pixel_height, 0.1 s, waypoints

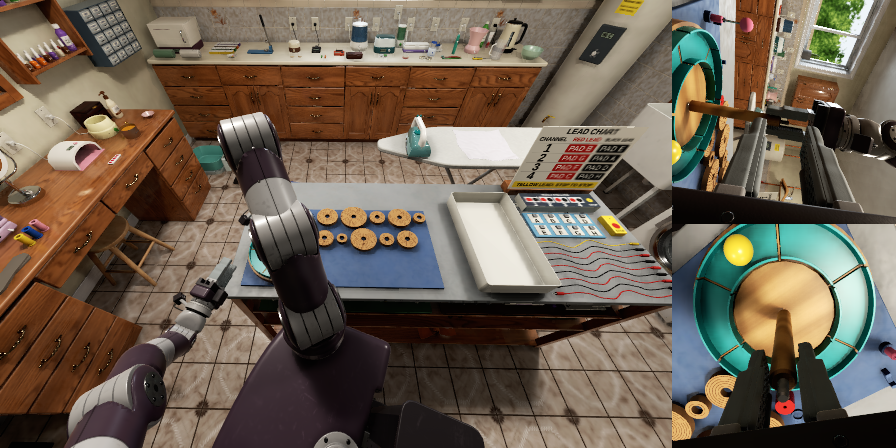R -215 672 504, 0 100 0, -91 0 42, 26. L -333 660 351, 30 0 95, -1 -100 1, 31. Base. Head -69 52. Camera 853, 0 79 61, 100 0 0

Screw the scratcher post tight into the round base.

R274227181499424500500 L228264192501500501500 B500500501 E501500
